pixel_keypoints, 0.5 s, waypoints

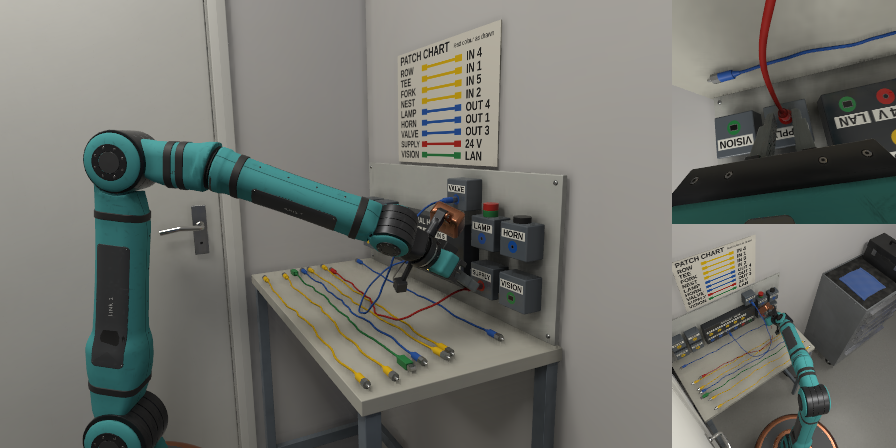R 282 127 994, 76 51 40, -38 -15 91, 22. Camera 406, -3 -98 -18

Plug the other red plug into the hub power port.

R530455423
